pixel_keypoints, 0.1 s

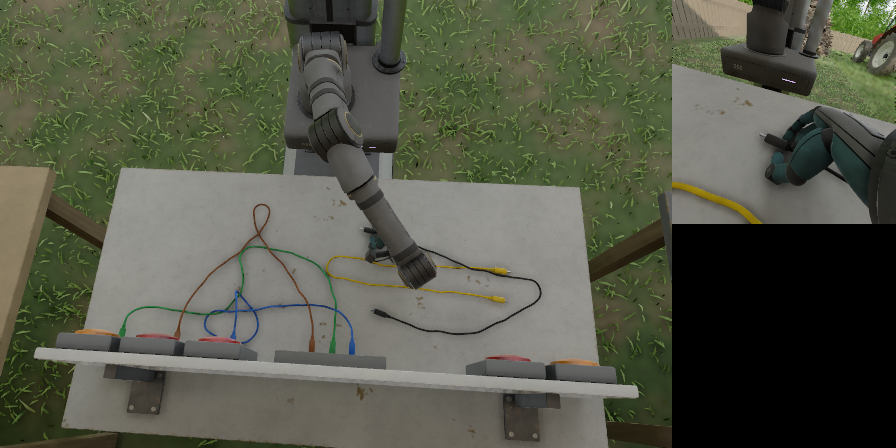R 87 23 1180, -48 17 86, 25 -92 32, 10, tips 15 23 91, 15 54 91, 6 37 62. Base. Camera 1120, -4 -34 -94

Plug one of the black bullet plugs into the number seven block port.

R565499500534518501536505499t500502500i500495500m500500499
